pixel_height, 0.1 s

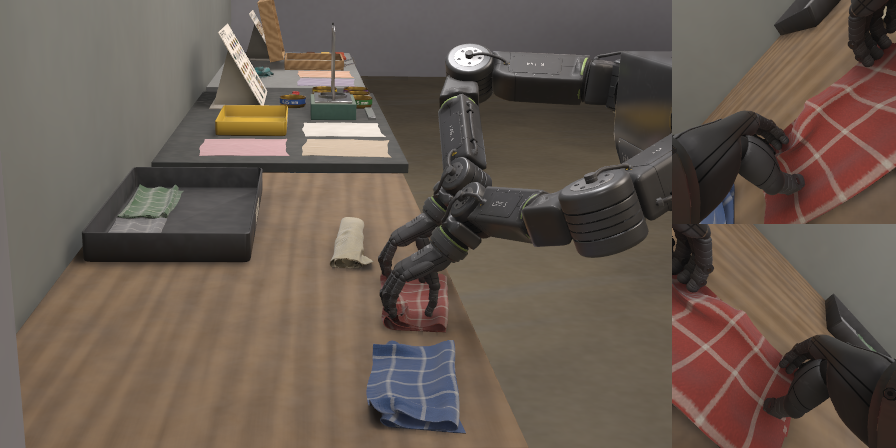R 134 554 1614, -2 100 0, -100 -2 3, 44, tips 13 11 105, 18 68 105, 4 67 105, -10 68 102, -23 70 91. L 130 554 1448, -2 100 0, 100 2 -7, 44, tips 13 -11 104, 18 -67 105, 3 -68 105, -11 -69 102, -23 -70 92. Base. Camera 570, 0 27 96, 100 -1 0

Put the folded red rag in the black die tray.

R405277013500501500501t500500500i500500500m500500500r500500500l500500500 L410310013500500500499t500500500i500500500m500501500r500500500 B500500500
